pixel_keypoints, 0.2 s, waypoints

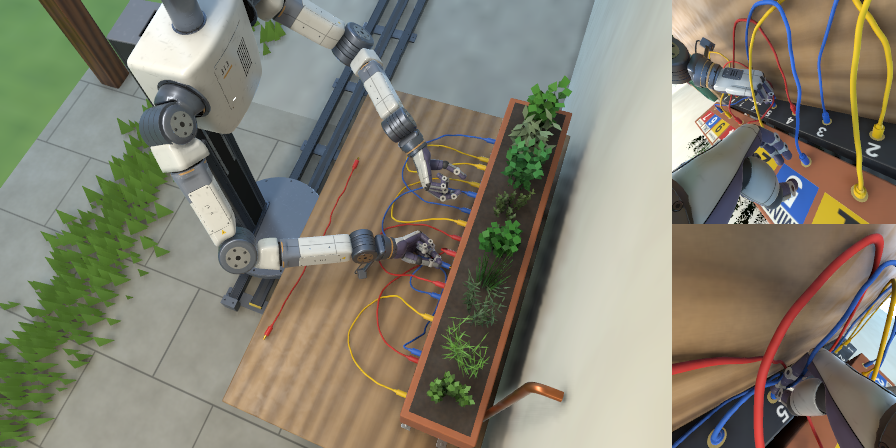R 276 107 1452, 88 45 -14, 37 -49 79, 0, tips 17 47 123, 26 49 125, 6 45 123, -10 43 56, -22 42 51. L 324 -106 1403, 96 28 -6, 26 -94 -20, 27, tips 15 -26 124, 24 -68 125, 6 -68 125, -10 -40 66, -21 -39 59. Base. Camera 1422, -10 -42 -90

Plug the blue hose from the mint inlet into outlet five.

R562528498600563495602554500t501524488i494487494m498492495r500500500l500500500 L578420500624424500618454501t500500500i500500500m500500500r500500500l500500499 B500500500
